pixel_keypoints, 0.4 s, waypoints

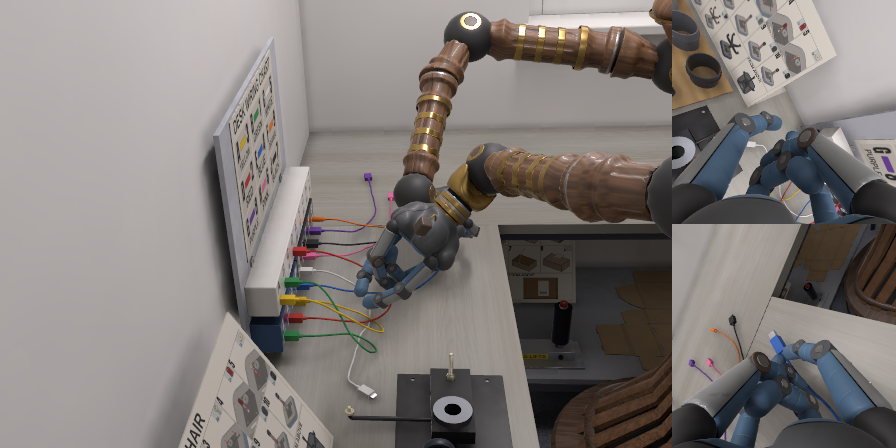R 282 15 1769, 45 26 85, -33 94 -12, 0, tips 0 27 137, 10 2 176, 0 -26 94, -11 2 176. L 52 113 1261, -69 71 10, -64 -54 -55, 0, tips 0 -27 137, 17 0 179, 0 26 93, -17 0 179. Base. Camera 962, -6 -87 -49

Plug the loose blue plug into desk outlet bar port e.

R608486479617498486616511485t500508484i480501485m500501517r518499488 L582524500t500493485i501500499m500499515r500500500 B500500500
